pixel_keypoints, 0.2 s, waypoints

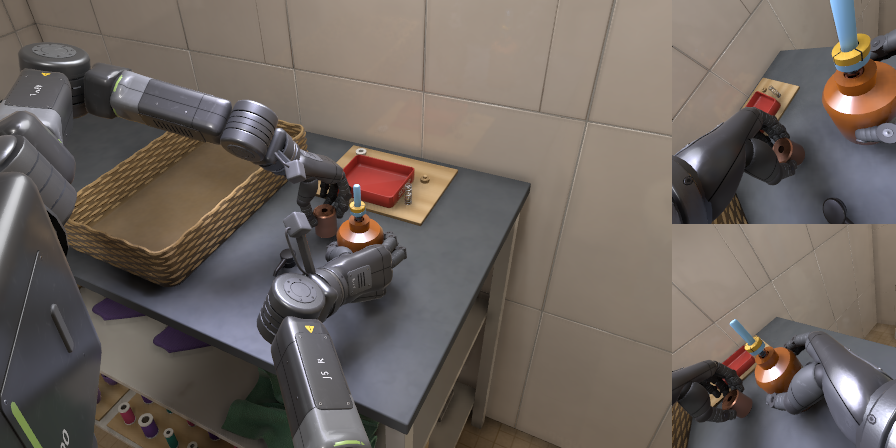R 38 33 879, -5 -24 97, 99 -11 2, 64, tips 16 8 124, 24 87 125, 6 88 125, -10 43 56, -22 42 51. L -18 -16 982, 6 78 62, -85 37 -38, 33, tips 15 -23 124, 21 -70 125, 4 -71 126, -12 -66 122, -28 -68 109. Base. Camera 1472, -7 -78 -63

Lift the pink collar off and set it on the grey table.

R532570502502537502546531502t502548487i498475497m499475495r500500500l501499500 L484406508481499510499487505t501487497i500508498m500506498r500500500l500500500 B500500500
